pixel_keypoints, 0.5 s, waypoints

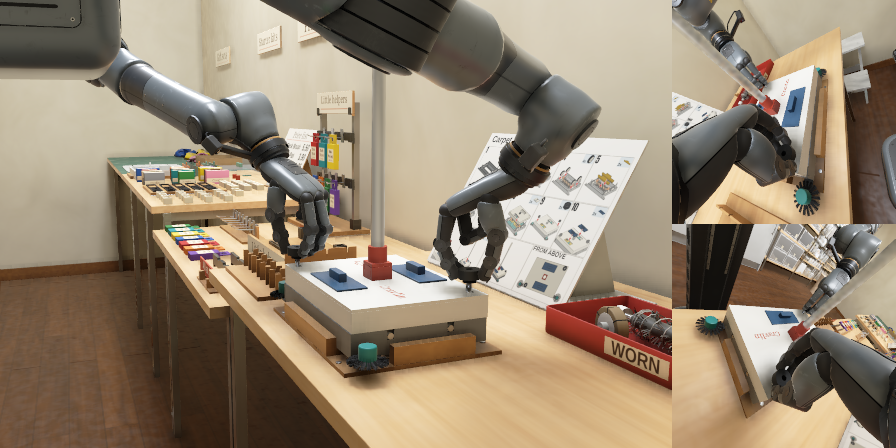R 173 58 888, 1 99 16, -83 -8 55, 22, tips 17 27 123, 25 65 125, 6 65 125, -14 42 56. L -62 33 1042, -1 99 16, -85 -9 52, 21, tips 17 -29 123, 25 -67 124, 6 -67 124, -13 -42 57. Base. Camera 1130, 0 -99 -16

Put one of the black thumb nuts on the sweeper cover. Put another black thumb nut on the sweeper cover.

R634438501642577508621574494t501511497i499493499m500495498r500500500 L459423502451539496468540508t502490498i500504499m500506498r500499499 B500500500
